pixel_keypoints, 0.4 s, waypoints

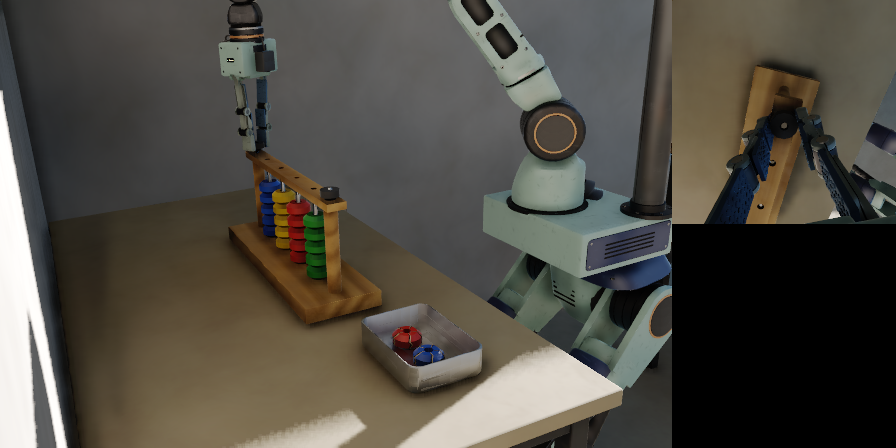R -155 -167 1287, 5 94 34, 59 -30 75, 28. Base. Camera 484, -5 -94 -34

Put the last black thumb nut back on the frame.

R414277500410373508429368493
